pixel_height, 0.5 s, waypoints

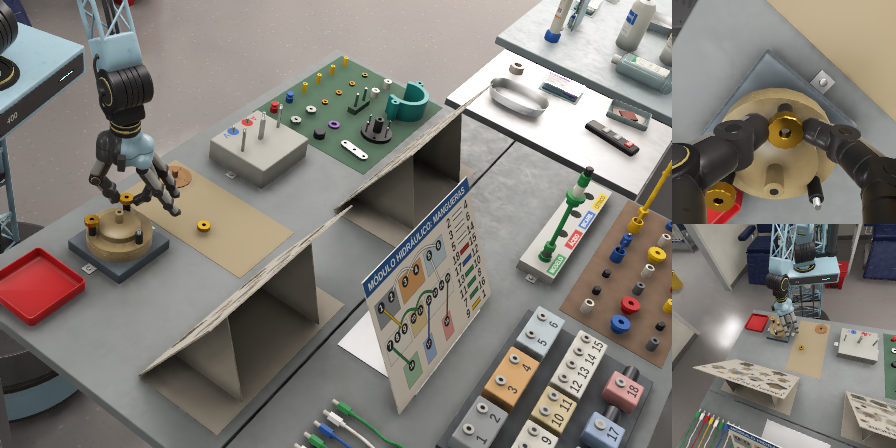R -249 1136 1254, 0 100 0, 100 0 5, 22, tips 0 -23 175, 30 99 175, 0 23 177, -30 106 172. Base. Camera 1239, 12 67 74, 98 -18 0

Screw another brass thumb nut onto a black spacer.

R125195104499550500485t500534483i500499500m500451470r500503498 B500500500
